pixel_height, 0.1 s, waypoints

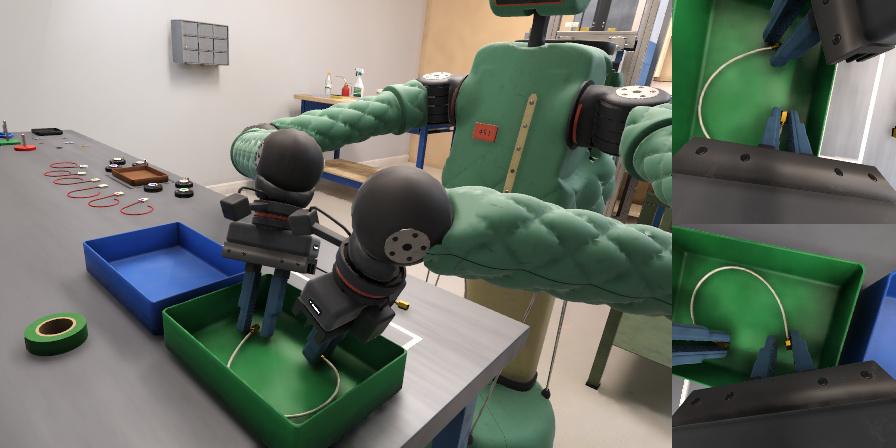R -79 309 473, -13 90 -42, -95 0 30, 21. L 2 308 431, -31 90 30, 71 0 71, 11. Camera 329, 2 34 94, 100 -7 0

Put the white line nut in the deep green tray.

R256323021500500500500 L319346022500500500510
